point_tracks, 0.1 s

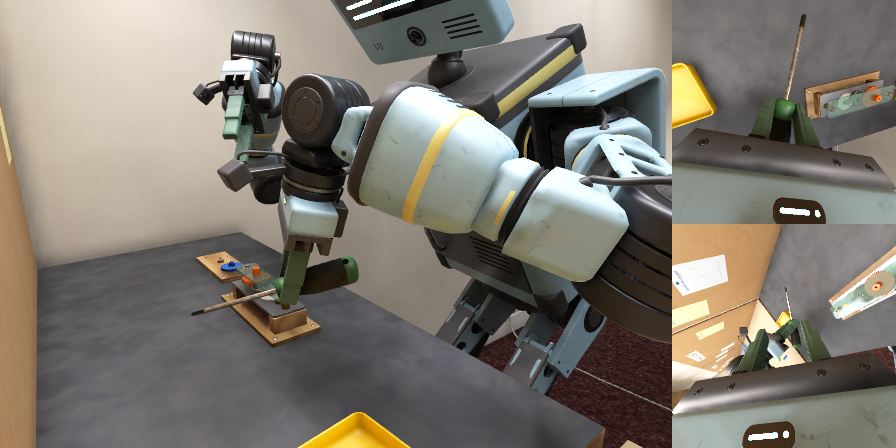R -147 -117 613, -2 86 -52, 6 52 85, 46. L -57 74 498, -23 90 36, -19 -41 89, 26. Base. Camera 322, -2 -97 -25
0: (246.1, 87.8, 0.675)
1: (229.4, 127.6, 0.585)
2: (241.1, 158.1, 0.642)
10: (308.2, 191.5, 0.454)
11: (285.7, 274.3, 0.519)
12: (289.3, 295.3, 0.477)
base: (0.000, 0.000, 0.000)

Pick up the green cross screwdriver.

0: (245.9, 87.6, 0.676)
1: (229.2, 127.4, 0.585)
2: (240.9, 157.9, 0.642)
10: (297.0, 182.6, 0.457)
11: (278.3, 270.6, 0.512)
12: (281.8, 279.5, 0.495)
